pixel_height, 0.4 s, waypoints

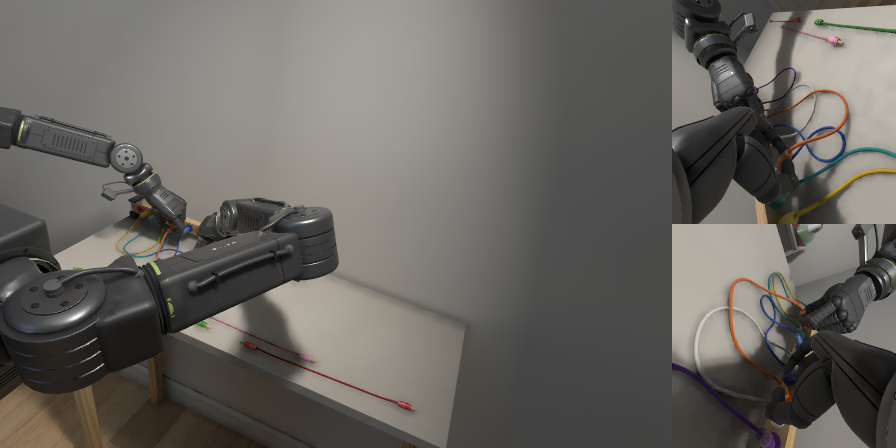R -192 605 869, 14 87 47, -93 -4 36, 12, tips 14 23 90, 14 57 91, 6 37 60, -8 33 53, -18 33 47. L -308 598 888, 8 97 21, -94 0 34, 2, tips 14 -27 91, 15 -47 92, 6 -37 55, -8 -35 49, -18 -34 44. Base. Camera 647, 8 50 86, 99 -16 0

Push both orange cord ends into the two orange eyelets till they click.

R225244075499500501499t500500500i500499500m500500501r500500502l500500502 L188236035499506499498t500496498i501505497m500500500r500500500l500500500 B499500500
